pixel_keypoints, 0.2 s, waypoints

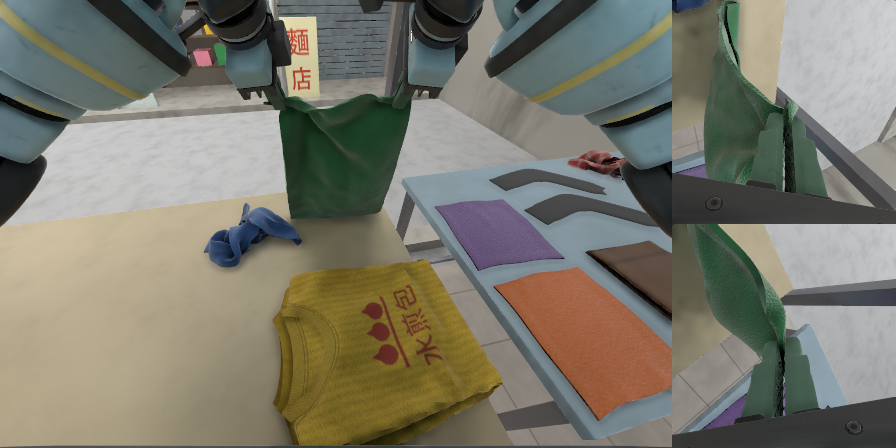R 110 -215 387, -7 14 99, 6 -99 14, 4. L -98 -212 385, 8 15 99, -5 -99 15, 4. Base. Head 0 45. Camera 1298, 0 -71 -71

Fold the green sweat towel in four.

R618126313572264380572246374 L390127309433248372433266378 B500500500 E500500
